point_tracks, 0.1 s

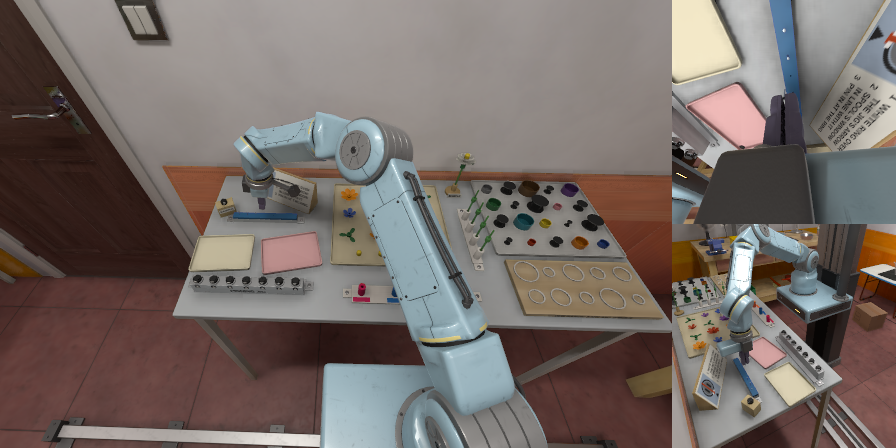R -206 -56 840, -13 60 79, -1 -80 60, 2. Base. Camera 698, 0 -63 -77
0: (258.0, 171.5, 0.745)
1: (260.7, 205.9, 0.834)
2: (261.7, 200.0, 0.847)
base: (0.000, 0.000, 0.000)

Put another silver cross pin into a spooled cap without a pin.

0: (243.4, 180.9, 0.696)
1: (256.5, 211.1, 0.797)
2: (256.0, 204.8, 0.806)
